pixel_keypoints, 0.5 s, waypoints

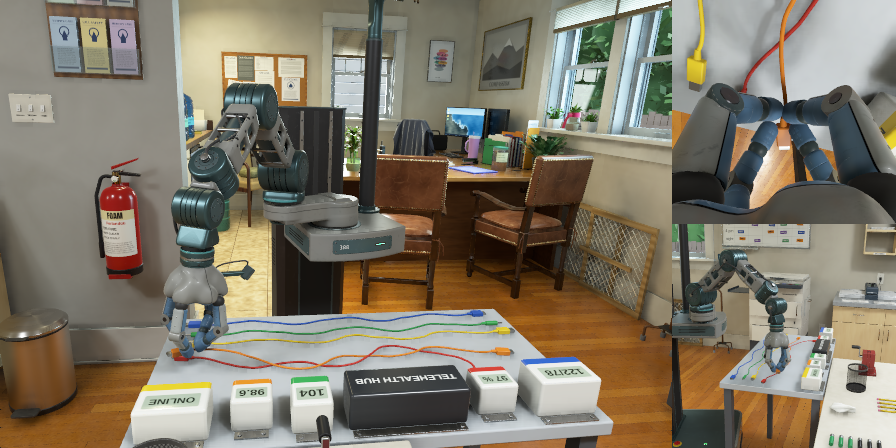R -265 226 863, -9 98 20, -27 17 -95, 16, tips 0 -14 153, 10 0 151, 0 21 156, -22 0 156. Base. Camera 509, 3 -97 -26

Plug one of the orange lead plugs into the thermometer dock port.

R374561528366651502366656518t500500500i500500499m500487494r512500495
